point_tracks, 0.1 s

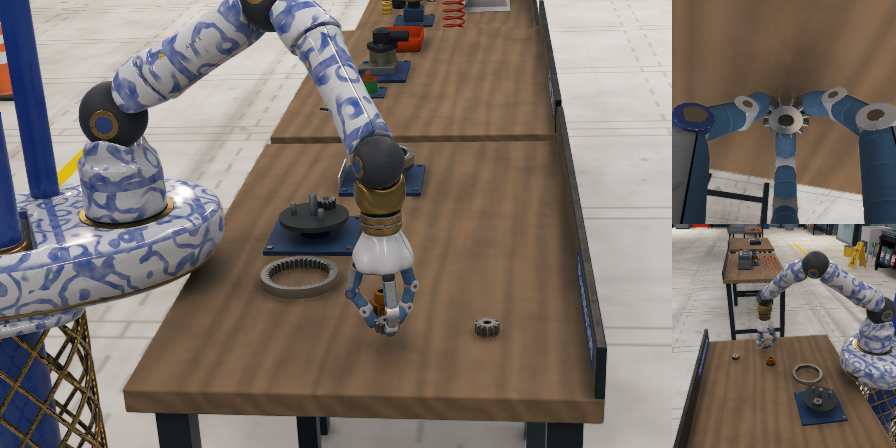R 75 144 1675, 6 92 39, 93 9 -35, 28, tips 0 -20 146, 20 12 145, -19 13 146. Base. Camera 821, -6 -92 -38
0: (381.5, 246.1, 1.629)
1: (369.9, 317.5, 1.684)
2: (400.1, 321.3, 1.667)
3: (0.000, -0.020, 0.146)
4: (0.020, 0.012, 0.145)
5: (-0.019, 0.013, 0.146)
base: (0.000, 0.000, 0.000)

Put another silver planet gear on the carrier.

0: (370.5, 219.6, 1.655)
1: (363.9, 291.4, 1.706)
2: (384.5, 293.5, 1.695)
3: (0.000, 0.000, 0.137)
4: (-0.001, 0.000, 0.134)
5: (0.002, -0.003, 0.133)
